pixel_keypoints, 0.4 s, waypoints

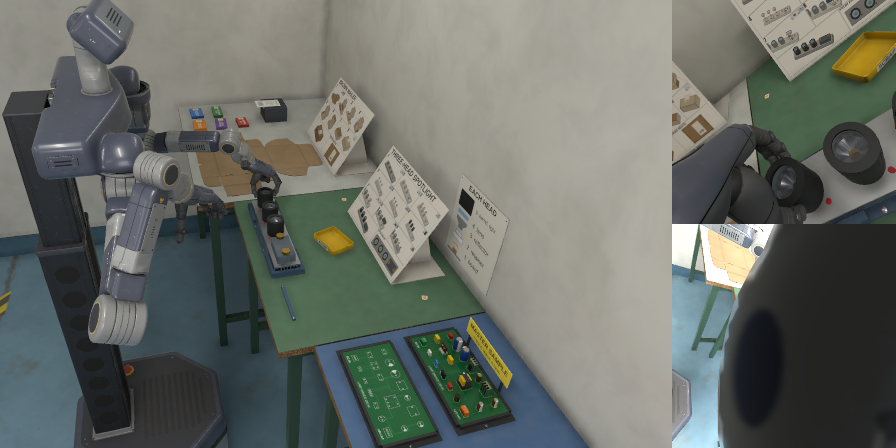R -328 3 1245, -6 81 58, 42 -50 76, 96, tips 15 -12 123, 21 106 124, 4 106 125, -13 107 122, -28 104 102. L -253 -111 1895, -6 82 57, -93 16 -33, 50, tips 15 -15 124, 24 -79 125, 6 -80 125, -11 -43 56, -22 -42 51. Base. Camera 1106, 7 -82 -57

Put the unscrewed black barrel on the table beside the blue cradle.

R356435500345519500375482500t500500500i500500500r500500500 L428407499425456495433446505t502486498i499507499m500506499r500500500l500500500 B500500500
